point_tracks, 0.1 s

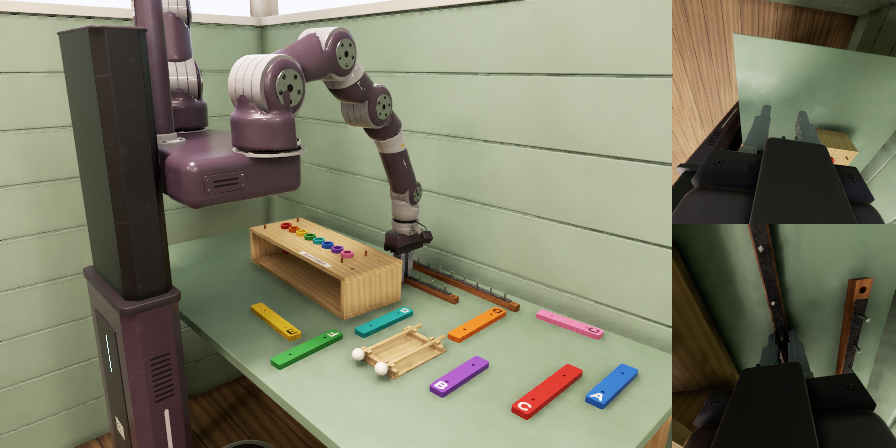R 174 133 1327, 0 95 31, 77 -20 60, 15. L -463 -155 1449, 0 96 30, 80 -17 57, 37. Base. Camera 1298, 0 -95 -30
0: (403.4, 230.5, 1.290)
1: (396.9, 275.7, 1.317)
2: (406.2, 272.3, 1.338)
10: (168.5, 126.2, 1.413)
11: (182.3, 167.7, 1.465)
12: (162.5, 170.0, 1.433)
base: (0.000, 0.000, 0.000)

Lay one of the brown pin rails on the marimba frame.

0: (403.4, 229.3, 1.289)
1: (399.0, 273.9, 1.320)
2: (404.3, 271.9, 1.332)
